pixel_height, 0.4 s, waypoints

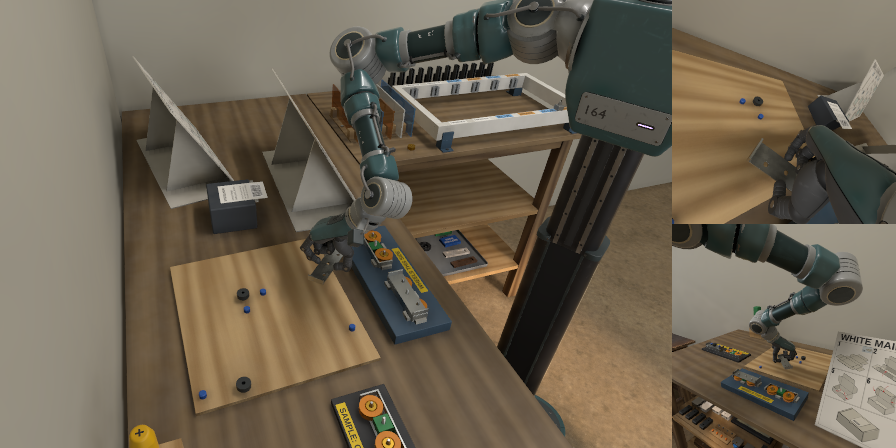R 9 684 756, 0 100 0, -92 0 39, 17, tips 17 23 107, 17 67 108, 6 44 63, -10 42 57, -21 41 51. Base. Camera 754, 3 60 80, 100 -4 0

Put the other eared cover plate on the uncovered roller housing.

R362243071500445500485t500510496i501490496m500500500r499500500l501500500 B500500500
